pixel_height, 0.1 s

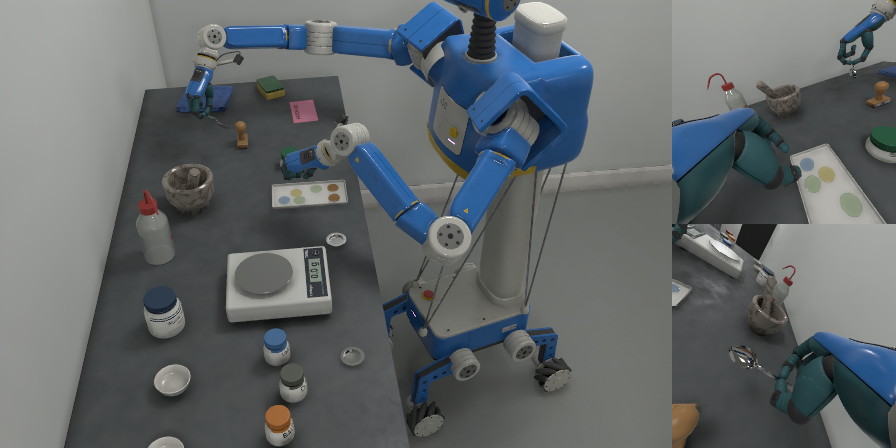R -408 1059 1740, 0 99 -12, -45 -10 -89, 0, tips 18 36 107, 20 50 107, 7 46 63. L -130 1072 1468, -15 89 43, 98 8 19, 14, tips 15 -27 124, 15 -67 125, 6 -44 74. Base. Camera 1176, -2 64 77, 100 3 0

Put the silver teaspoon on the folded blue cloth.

R202110119496514499501t500506496i500497499m500500500 L297175104500500500501t500500500i500500500m500500500 B500500500
